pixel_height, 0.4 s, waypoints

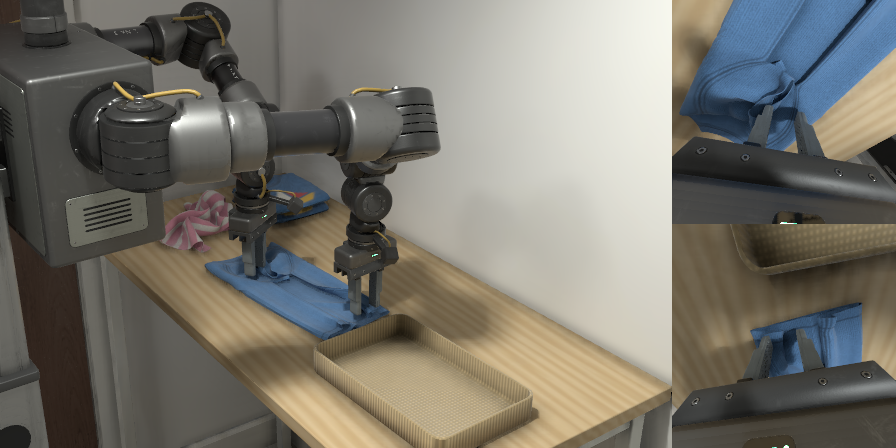R 51 835 1523, 0 100 0, -76 0 -65, 35. L -159 830 1669, 0 100 0, -39 0 -92, 32. Base. Camera 867, 0 41 91, 100 0 0

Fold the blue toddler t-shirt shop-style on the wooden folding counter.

R364302032500500500500 L255263040500500500503 B500500500
